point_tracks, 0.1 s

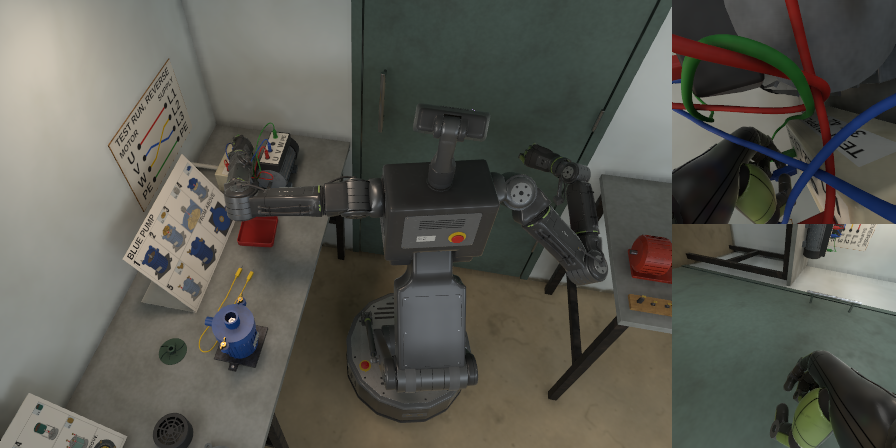R 687 -237 1731, 29 -38 88, -95 -23 21, 8, tips 17 31 106, 18 64 108, 7 43 74, -10 41 66, -22 39 59. L -384 -273 1861, -69 -14 71, -60 65 -47, 0, tips 18 -38 105, 19 -58 108, 6 -45 63, -10 -43 56, -22 -42 50. Base. Camera 2220, -3 -61 -80
0: (536.2, 164.2, 1.626)
1: (538.2, 155.2, 1.728)
2: (529.8, 153.7, 1.734)
3: (0.017, 0.031, 0.106)
4: (0.018, 0.064, 0.108)
5: (0.007, 0.043, 0.074)
6: (-0.010, 0.041, 0.066)
7: (-0.022, 0.039, 0.059)
10: (250.1, 150.5, 1.776)
11: (229.7, 150.9, 1.856)
12: (233.4, 147.7, 1.866)
13: (0.018, -0.038, 0.105)
14: (0.019, -0.058, 0.108)
15: (0.006, -0.045, 0.063)
16: (-0.010, -0.043, 0.056)
17: (-0.022, -0.042, 0.050)
base: (0.000, 0.000, 0.000)

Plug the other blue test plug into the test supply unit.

0: (536.2, 164.2, 1.625)
1: (538.2, 155.3, 1.728)
2: (529.8, 153.7, 1.734)
4: (0.017, 0.063, 0.108)
5: (0.007, 0.043, 0.073)
6: (-0.010, 0.041, 0.065)
7: (-0.021, 0.039, 0.060)
10: (250.2, 151.0, 1.778)
11: (229.7, 151.4, 1.858)
12: (233.5, 148.3, 1.867)
13: (0.020, -0.055, 0.094)
14: (0.022, -0.040, 0.096)
16: (-0.010, -0.043, 0.055)
17: (-0.021, -0.042, 0.051)
